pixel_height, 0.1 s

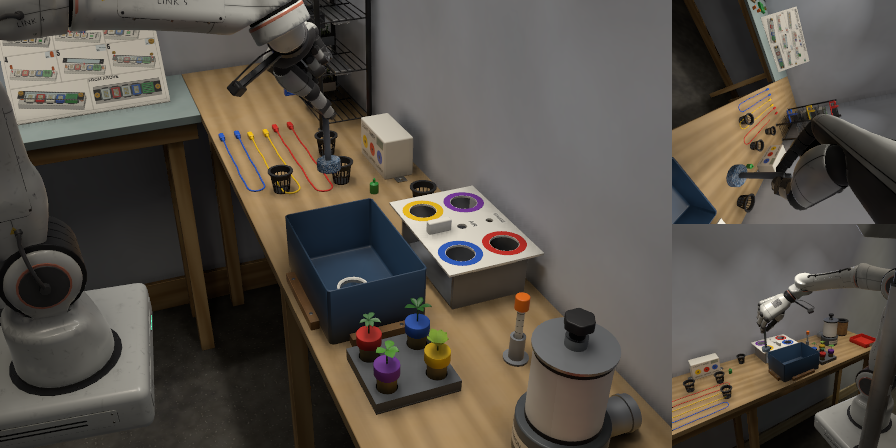R -43 516 1238, 51 82 26, -44 -2 90, 0, tips 21 50 176, 23 77 178, 9 64 89, -14 60 79, -31 60 73. Base. Camera 800, -2 52 85, 100 3 0

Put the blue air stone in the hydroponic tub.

R328120279498508500500t504521493i504480492m500500500r500500500l500500500
